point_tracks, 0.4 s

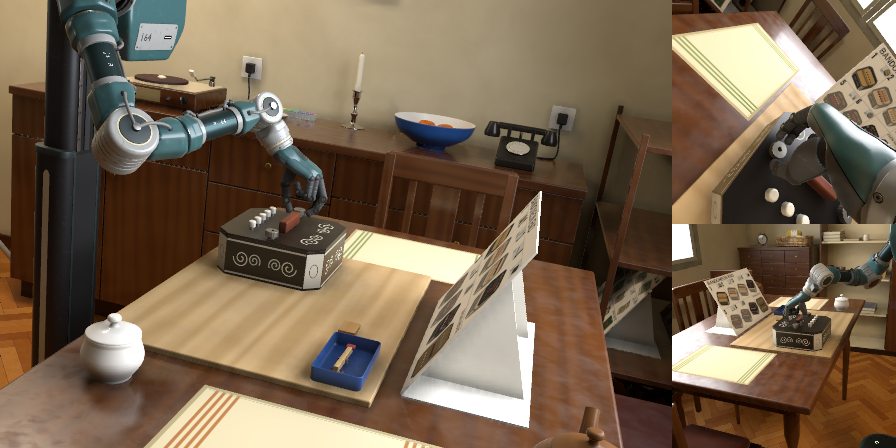R -78 -34 1652, -13 95 27, 99 15 -3, 30, tips 15 25 125, 23 69 126, 6 69 125, -10 40 65, -21 39 59. Base. Camera 1321, 13 -95 -28
0: (305.8, 152.5, 1.620)
1: (287.6, 205.4, 1.653)
2: (310.3, 208.7, 1.651)
3: (0.015, 0.025, 0.125)
4: (0.023, 0.069, 0.126)
5: (0.006, 0.069, 0.125)
6: (-0.010, 0.040, 0.065)
7: (-0.021, 0.039, 0.059)
base: (0.000, 0.000, 0.000)

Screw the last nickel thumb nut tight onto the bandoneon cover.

0: (306.1, 150.3, 1.619)
1: (290.7, 205.8, 1.635)
2: (307.7, 203.7, 1.670)
3: (0.015, 0.024, 0.125)
6: (-0.010, 0.040, 0.066)
7: (-0.021, 0.039, 0.060)
